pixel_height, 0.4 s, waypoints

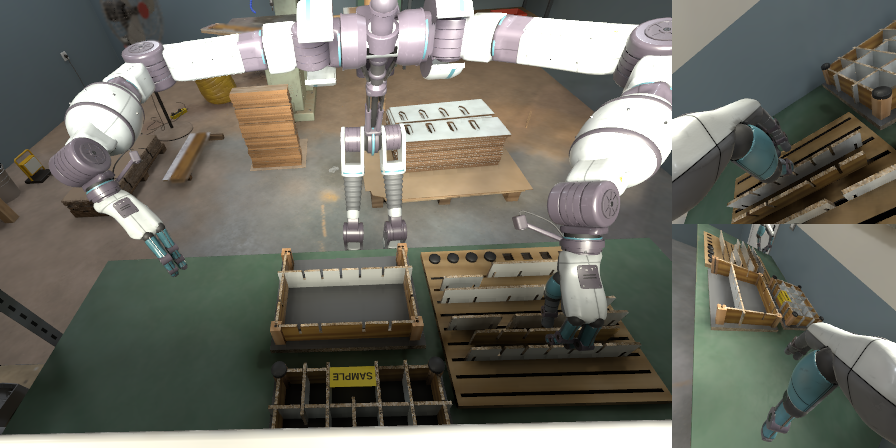R -456 585 512, 0 100 0, 75 0 -66, 119, tips 21 -14 152, 30 130 154, 6 130 155. L 393 627 307, -1 100 -5, 0 5 100, 14, tips 21 -41 154, 30 -75 154, 5 -75 155. Base. Camera 772, -4 71 70, 100 6 0

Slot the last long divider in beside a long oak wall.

R162250186t500500500i500500500m500500500 L565338106500500499501t500500500i500500500m500500500 B500500500
